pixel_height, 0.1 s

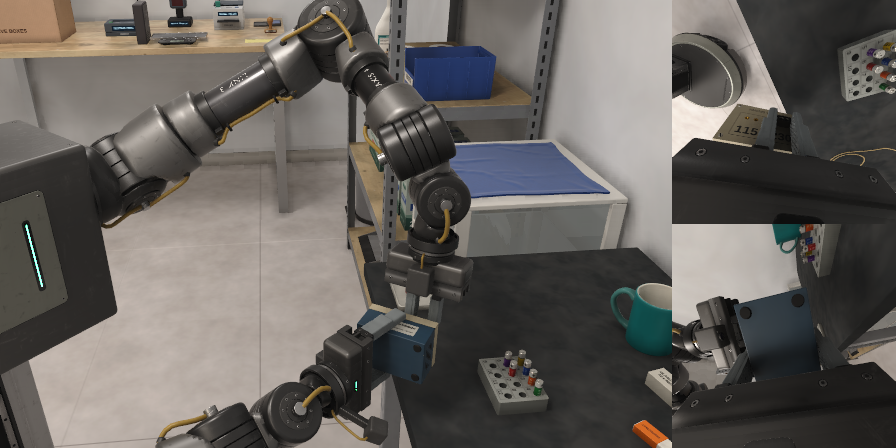R 81 552 699, 70 0 72, 0 100 0, 70. L 122 551 718, -7 99 -12, 89 1 -46, 20. Camera 665, 0 46 89, 100 0 0

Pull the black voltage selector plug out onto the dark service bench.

R392338115500500499490 L419330115500500500480
